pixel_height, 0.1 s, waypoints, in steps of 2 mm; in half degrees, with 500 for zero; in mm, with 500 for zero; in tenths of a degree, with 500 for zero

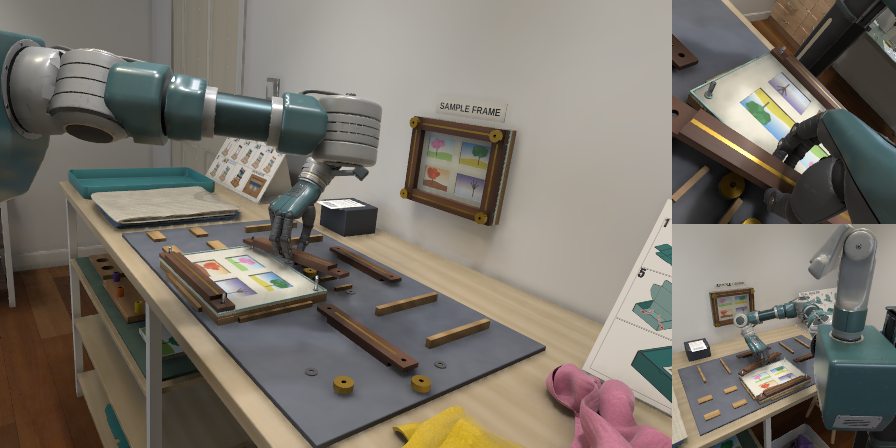R -55 330 940, 0 100 -5, -63 -4 -77, 25, tips 15 26 124, 24 66 125, 7 66 125, -10 41 57, -21 38 54. Base. Camera 1188, 3 27 96, 100 -10 0

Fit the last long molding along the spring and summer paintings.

R289247433500506494486t502517495i499492498m499491496r500500499l500501500 B499500500
